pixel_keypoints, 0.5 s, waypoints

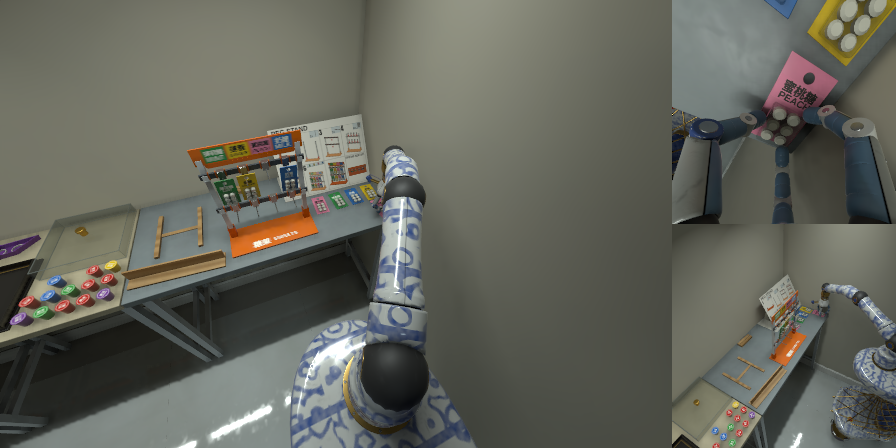R 208 -67 1013, 5 64 76, 92 -33 21, 51, tips 0 -32 145, 31 15 146, -31 15 146. Base. Head -22 48. Camera 739, 0 -67 -74

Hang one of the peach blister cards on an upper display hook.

R538434407525464435538458432t500505498i487495496m513496496 B500500500 E502500
